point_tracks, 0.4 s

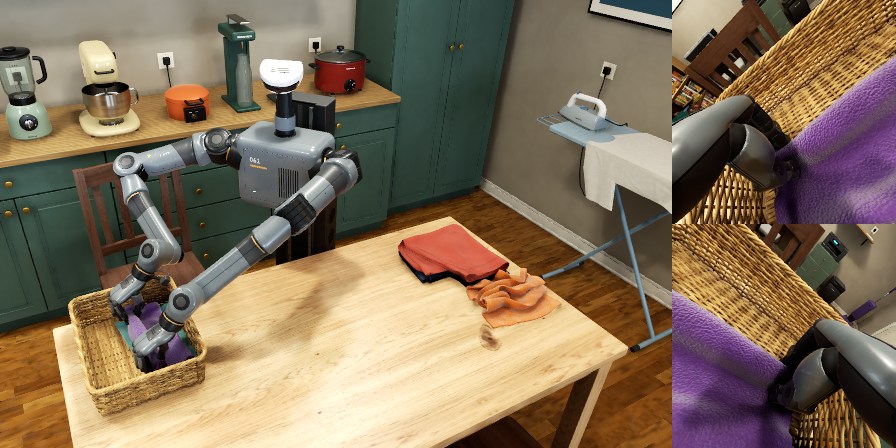R -609 277 1636, -7 86 51, -85 22 -49, 11, tips 16 23 124, 24 50 125, 6 51 126, -13 49 121. L -492 374 1486, -6 86 50, 85 -22 48, 11, tips 17 -23 124, 24 -50 125, 6 -50 126, -13 -50 122. Base. Camera 1915, 3 -85 -53
0: (122.1, 284.7, 1.575)
1: (132.5, 316.0, 1.643)
2: (121.7, 319.1, 1.628)
3: (0.016, 0.023, 0.124)
4: (0.024, 0.050, 0.125)
5: (0.006, 0.051, 0.126)
6: (-0.013, 0.049, 0.121)
10: (145.2, 329.0, 1.426)
11: (155.7, 361.7, 1.493)
12: (144.1, 365.6, 1.478)
13: (0.017, -0.023, 0.124)
14: (0.024, -0.050, 0.125)
15: (0.006, -0.050, 0.126)
16: (-0.013, -0.050, 0.122)
base: (0.000, 0.000, 0.000)

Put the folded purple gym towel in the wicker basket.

0: (122.8, 284.8, 1.575)
1: (131.3, 316.5, 1.642)
2: (124.3, 318.6, 1.632)
3: (0.021, 0.064, 0.109)
4: (0.022, 0.028, 0.114)
5: (0.006, 0.037, 0.119)
6: (-0.013, 0.044, 0.119)
10: (146.3, 329.4, 1.427)
11: (155.0, 362.7, 1.492)
12: (147.4, 365.3, 1.482)
13: (0.021, -0.061, 0.109)
14: (0.022, -0.029, 0.114)
15: (0.006, -0.038, 0.119)
16: (-0.012, -0.048, 0.121)
